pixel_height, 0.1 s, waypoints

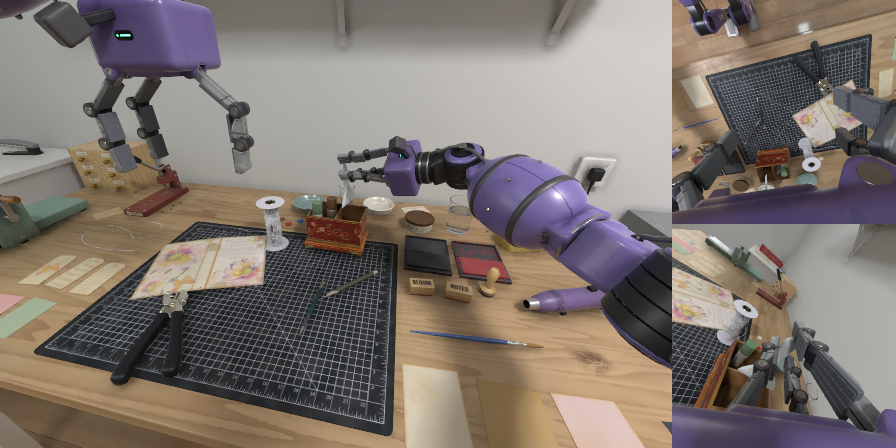R 30 227 625, -85 21 48, 35 -45 82, 14. L -180 118 339, 0 100 0, -98 0 21, 128. Camera 435, 0 51 86, 100 0 0

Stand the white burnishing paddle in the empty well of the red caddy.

R347184174499500500488 L192166317
